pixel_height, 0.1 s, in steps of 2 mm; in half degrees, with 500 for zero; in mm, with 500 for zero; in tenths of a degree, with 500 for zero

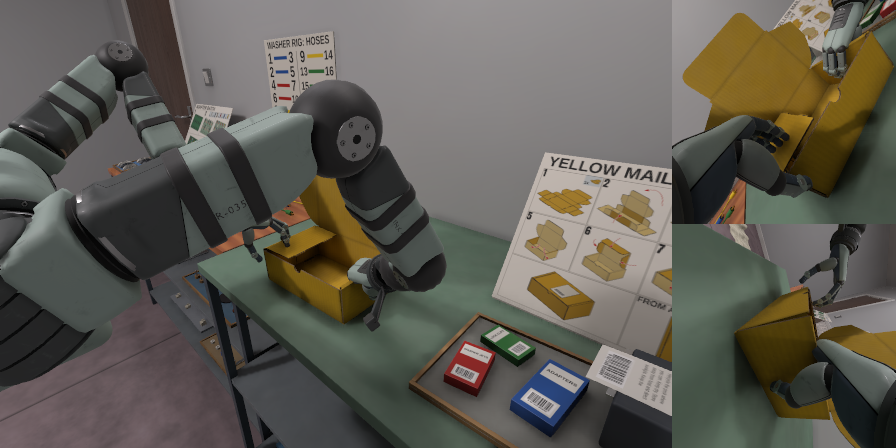R 37 441 620, 17 89 42, -68 -20 70, 3, tips 11 33 103, 17 48 103, 4 50 105, -10 52 102. L -165 384 728, 30 95 13, -86 33 -39, 54, tips 12 -6 105, 19 -72 106, 4 -74 105, -10 -73 102. Base. Camera 1317, -3 41 91, 100 6 0

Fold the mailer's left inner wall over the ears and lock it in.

R369302429500500499497t508536476i500482490m500488494r500494498 L272247465499517502499t500500500i500501500m500501500r500500500 B500500500
